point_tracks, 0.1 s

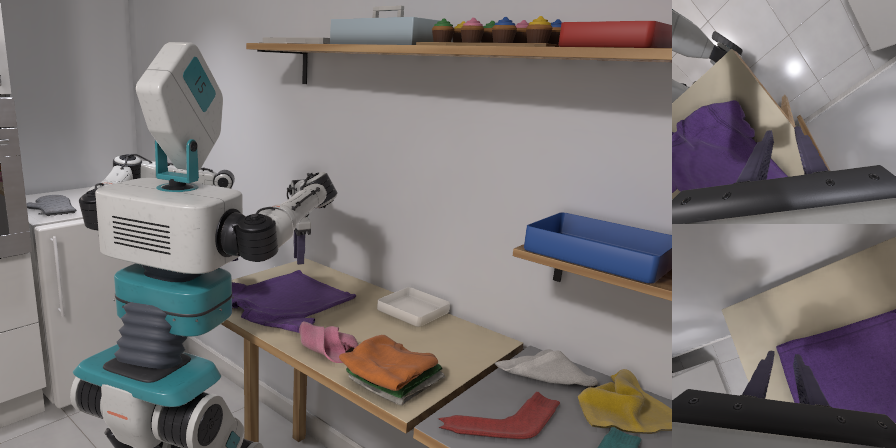R -129 118 1958, -4 90 42, 30 42 -86, 36. L -347 104 1893, 6 95 30, -29 -28 92, 39. Base. Camera 1514, 4 -96 -28
0: (298.5, 225.8, 1.907)
1: (296.2, 253.0, 1.982)
2: (300.0, 260.5, 1.934)
10: (228.3, 220.1, 1.856)
11: (231.3, 251.0, 1.920)
12: (233.5, 256.7, 1.866)
base: (0.000, 0.000, 0.000)

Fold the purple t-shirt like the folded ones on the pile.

0: (297.6, 226.6, 1.910)
1: (295.0, 254.3, 1.982)
2: (300.0, 261.0, 1.938)
10: (227.4, 222.7, 1.840)
11: (229.1, 254.3, 1.901)
12: (233.0, 259.7, 1.848)
